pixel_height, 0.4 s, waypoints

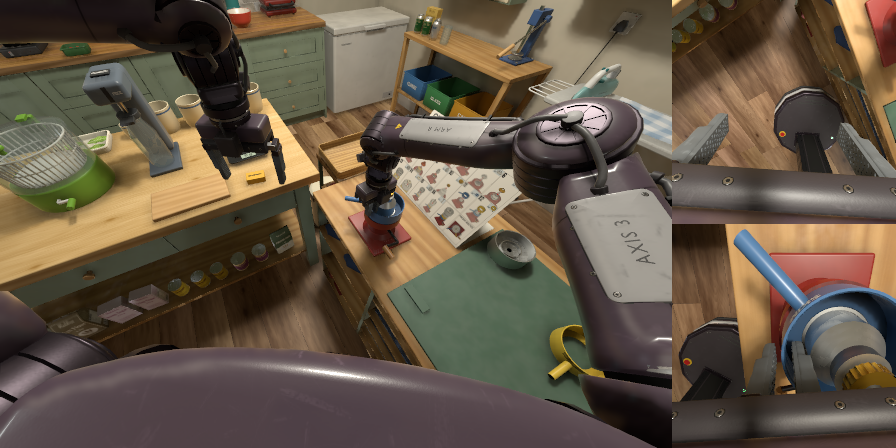R 111 546 446, -1 100 1, 85 0 53, 15. L -171 318 355, 0 100 0, 99 0 -12, 110. Base. Camera 691, 0 81 58, 100 0 0

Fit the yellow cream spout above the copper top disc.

R371206165500500500500 L252174373500500500500
